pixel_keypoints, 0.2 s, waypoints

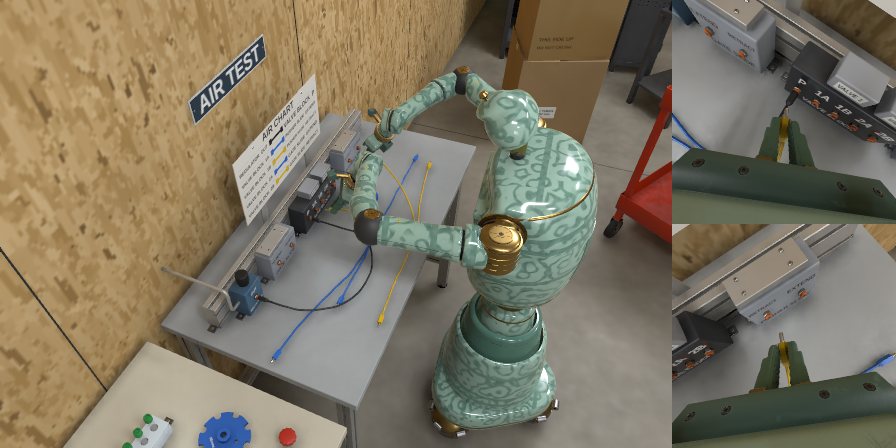R 121 -256 1949, -30 36 89, 71 -54 45, 13. L -5 -52 1765, -49 58 65, 7 -72 69, 13. Base. Camera 1358, -6 -69 -72

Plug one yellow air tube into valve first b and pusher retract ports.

R543375525528405521530400519 L519439536503464538501470544 B500500500
